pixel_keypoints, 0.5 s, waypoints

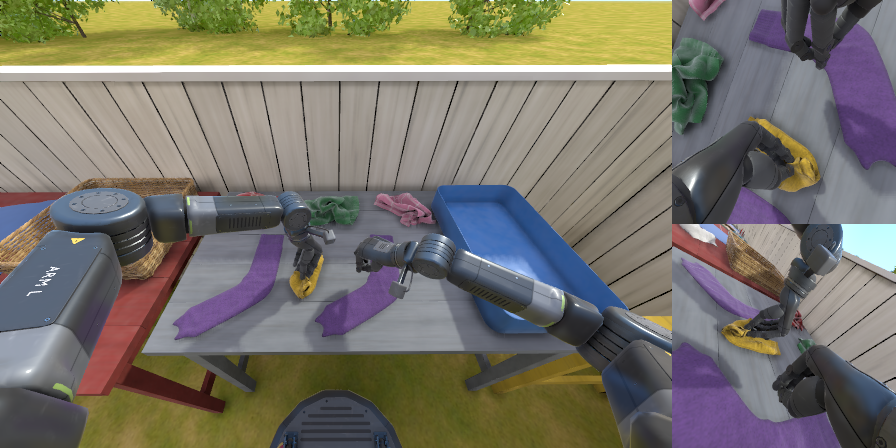R 73 123 628, -19 57 80, -76 -60 25, 0, tips 12 45 121, 23 50 126, 3 52 126, -13 51 122, -28 53 109. L -91 147 649, -28 93 25, -49 9 -87, 0, tips 16 -41 125, 23 -54 126, 5 -52 125, -13 -47 122, -27 -49 109. Base. Head 0 43. Camera 1386, 0 -70 -71

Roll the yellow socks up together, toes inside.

R539533501t500500500i500501500m500499500r500500500l500500500 L477518497467575503470571503t505464481i496522489m500509495r500500500l499499501 B500500500
